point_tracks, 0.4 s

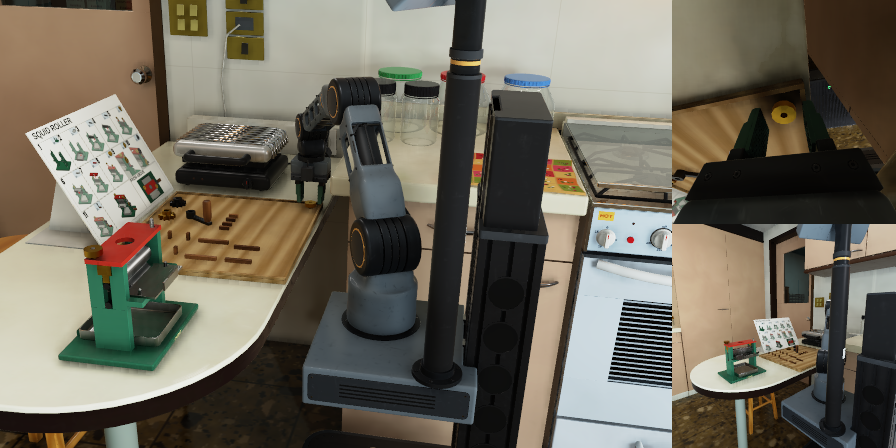R -66 -71 1853, -2 93 37, 98 10 -17, 44. Base. Camera 1436, 2 -93 -38
0: (310.2, 151.6, 1.808)
1: (297.8, 194.7, 1.858)
2: (321.6, 196.9, 1.847)
base: (0.000, 0.000, 0.000)

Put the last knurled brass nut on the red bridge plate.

0: (310.1, 155.8, 1.812)
1: (305.1, 199.4, 1.859)
2: (314.0, 200.2, 1.855)
